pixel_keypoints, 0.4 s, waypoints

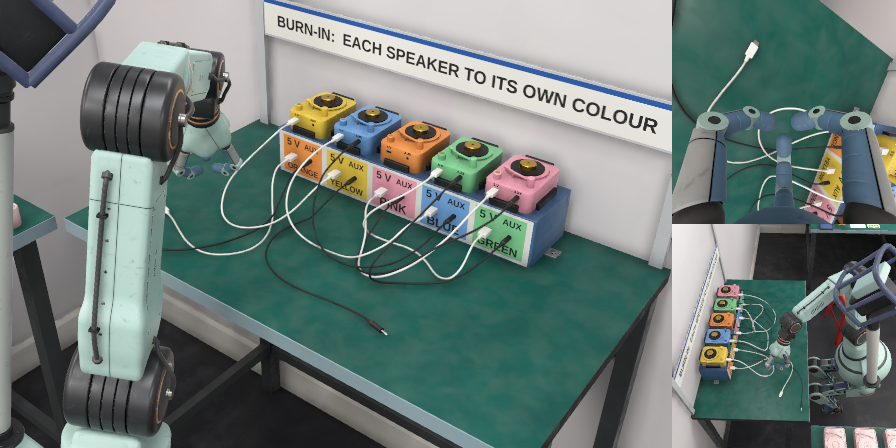R -230 -101 1480, -7 51 85, 76 -52 38, 19, tips 0 -17 133, 15 9 133, -15 9 133. Base. Camera 828, 1 -84 -54

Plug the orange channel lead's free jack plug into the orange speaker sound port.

R317380498304454488317433495t500499501i500500500m500500500
